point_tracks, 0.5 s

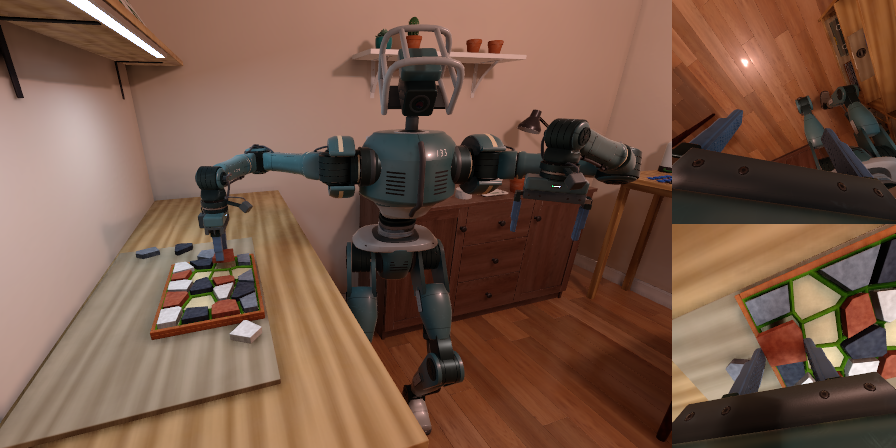R -321 77 914, 0 93 36, 17 35 -92, 54. L 469 13 735, 1 93 36, -90 -15 41, 110. Base. Camera 462, -1 -93 -36
0: (214.9, 209.8, 0.871)
1: (222.6, 244.9, 0.948)
2: (218.5, 256.3, 0.879)
10: (555.4, 176.6, 0.692)
11: (510.4, 224.4, 0.762)
12: (577.2, 233.7, 0.709)
base: (0.000, 0.000, 0.000)

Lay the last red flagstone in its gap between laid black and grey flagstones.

0: (215.7, 215.5, 0.876)
1: (223.0, 250.6, 0.949)
2: (219.6, 261.0, 0.888)
10: (555.3, 176.5, 0.692)
11: (510.3, 224.4, 0.762)
12: (577.1, 233.6, 0.709)
